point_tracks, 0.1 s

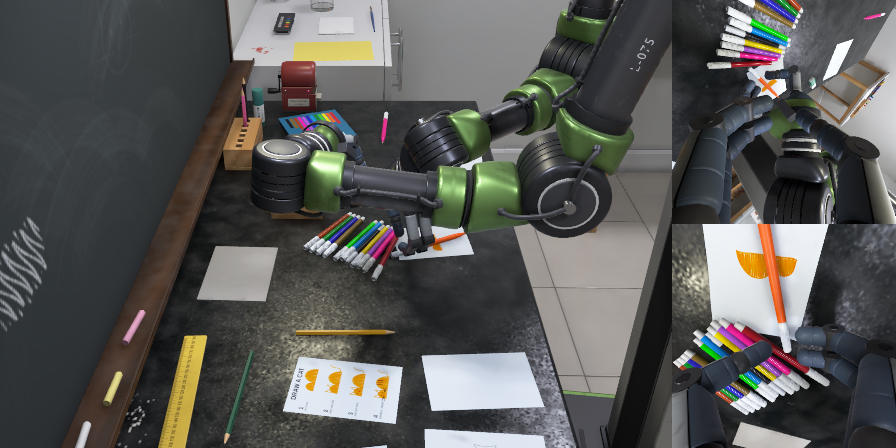R 115 32 1267, -1 81 59, 38 55 -74, 21, tips 0 -19 129, 12 18 130, -12 19 130. L 37 -64 1146, 45 29 84, 8 -96 28, 22, tips 0 20 145, 12 -19 147, -12 -19 147. Base. Camera 734, -2 -84 -54
0: (407.8, 182.4, 1.196)
1: (397.5, 235.1, 1.282)
2: (408.2, 248.8, 1.252)
3: (0.000, -0.019, 0.129)
4: (0.012, 0.018, 0.130)
5: (-0.012, 0.019, 0.130)
10: (322.4, 152.6, 1.044)
11: (360.0, 168.3, 1.152)
12: (358.1, 194.2, 1.140)
13: (0.000, 0.020, 0.145)
14: (0.012, -0.019, 0.147)
15: (-0.012, -0.019, 0.147)
base: (0.000, 0.000, 0.000)

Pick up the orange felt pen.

0: (411.4, 191.7, 1.205)
1: (399.6, 242.4, 1.292)
2: (411.3, 256.3, 1.263)
5: (-0.012, 0.018, 0.130)
10: (322.4, 152.8, 1.045)
11: (360.0, 168.4, 1.152)
12: (358.1, 194.5, 1.140)
13: (0.000, 0.021, 0.145)
